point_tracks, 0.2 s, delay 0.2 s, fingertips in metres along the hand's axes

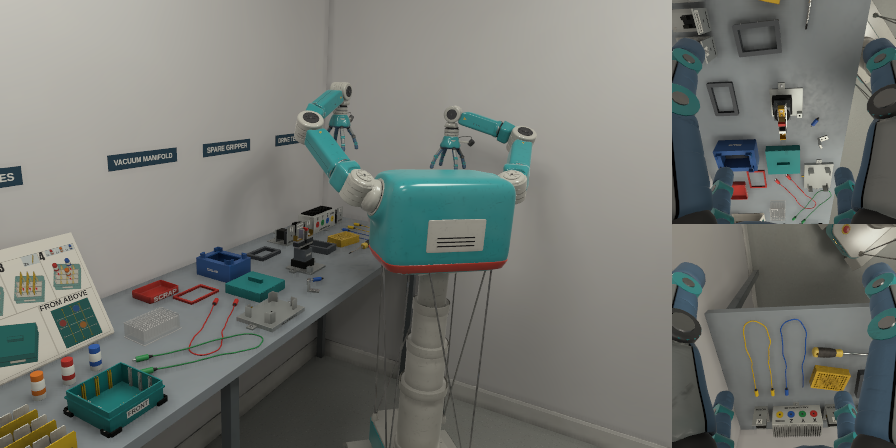R 469 -242 2118, -4 96 27, -97 2 -23, 126, tips 0 -73 123, 72 0 123, 0 72 123, -72 0 123. L 11 -309 2017, -4 96 27, 97 -2 23, 126, tips 0 73 123, 73 0 123, 0 -73 123, -73 0 123. Base. Camera 1549, 4 -96 -27
0: (450.0, 136.3, 2.085)
1: (463.1, 165.3, 2.134)
2: (430.9, 165.1, 2.101)
3 thumb: (0.000, -0.073, 0.123)
4 index: (0.072, 0.000, 0.123)
5 middle: (0.000, 0.072, 0.123)
6 ring: (-0.072, 0.000, 0.123)
10: (339.0, 114.7, 1.985)
11: (355.4, 145.6, 2.034)
12: (319.7, 145.2, 2.000)
13 thumb: (0.000, 0.073, 0.123)
14 index: (0.073, 0.000, 0.123)
15 middle: (0.000, -0.073, 0.123)
16 ring: (-0.073, 0.000, 0.123)
base: (0.000, 0.000, 0.000)

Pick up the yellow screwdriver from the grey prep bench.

0: (450.0, 136.3, 2.085)
1: (463.0, 165.2, 2.134)
2: (430.8, 165.1, 2.100)
10: (338.9, 114.5, 1.983)
11: (355.3, 145.4, 2.032)
12: (319.7, 145.0, 1.999)
base: (0.026, 0.002, -0.048)
